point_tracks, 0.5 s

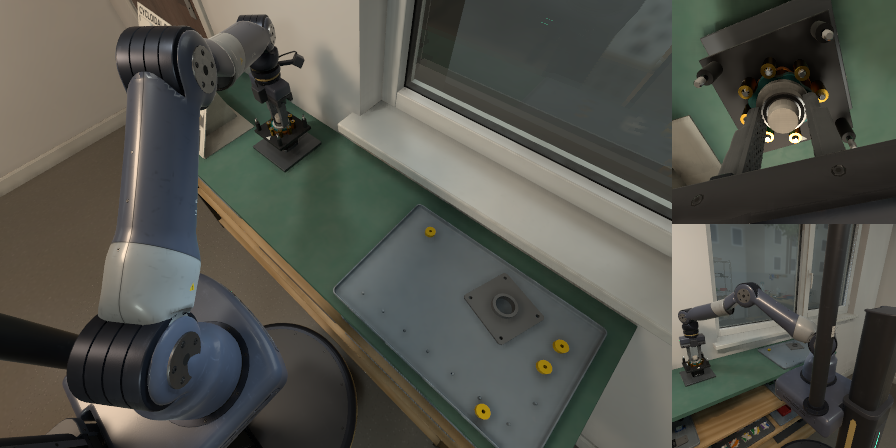R -156 -294 866, 7 51 85, 68 60 -42, 35. Base. Camera 691, -7 -51 -86
0: (267.2, 76.9, 0.763)
1: (272.4, 112.0, 0.877)
2: (284.6, 121.2, 0.854)
base: (0.000, 0.000, 0.000)

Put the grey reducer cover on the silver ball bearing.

0: (266.9, 76.3, 0.761)
1: (270.6, 110.4, 0.879)
2: (286.1, 122.1, 0.849)
